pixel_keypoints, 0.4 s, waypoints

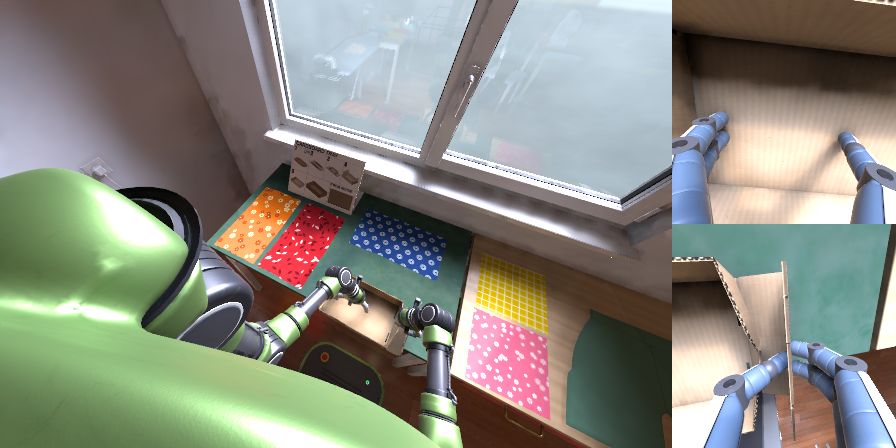R 274 404 863, 17 63 76, 88 26 -40, 0, tips 0 -1 143, 12 14 145, -12 13 145. L 69 342 970, -1 56 83, 89 39 -25, 120, tips 0 69 145, 12 -68 147, -12 -68 147. Base. Camera 1010, 0 -57 -82

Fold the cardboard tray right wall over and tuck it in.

R561634530564652513569654510t500520487i500485494m500485494 L517605507528628508502607505t500499500i500504501m500505501 B500500500
